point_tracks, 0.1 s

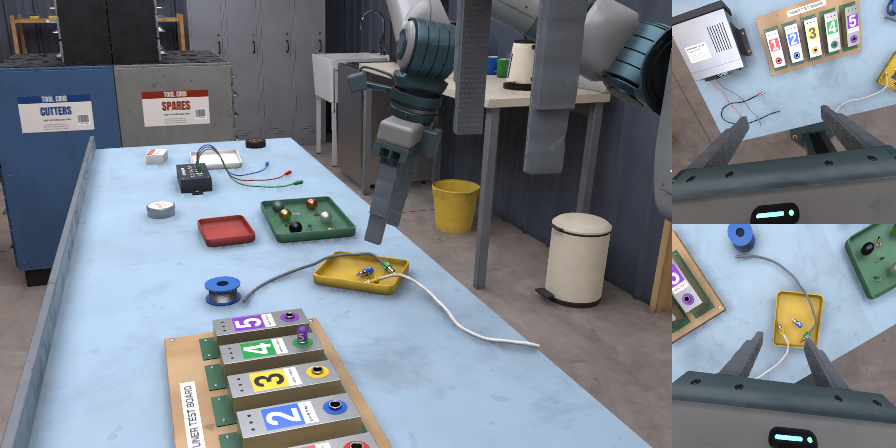R 70 2 950, -20 90 40, 38 -30 87, 73. L 129 -69 502, 0 94 33, -18 -32 93, 128. Camera 417, 0 -94 -33
0: (402.3, 147.5, 0.902)
1: (372.3, 234.4, 0.909)
2: (392.4, 215.1, 0.990)
10: (514.2, -31.1, 0.462)
11: (465.5, 118.2, 0.571)
12: (546.3, 156.4, 0.433)

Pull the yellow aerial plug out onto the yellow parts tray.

0: (397.7, 110.3, 0.888)
1: (373.3, 201.6, 0.889)
2: (395.2, 183.7, 0.976)
10: (513.7, -30.7, 0.462)
11: (465.1, 118.5, 0.571)
12: (545.7, 156.7, 0.433)
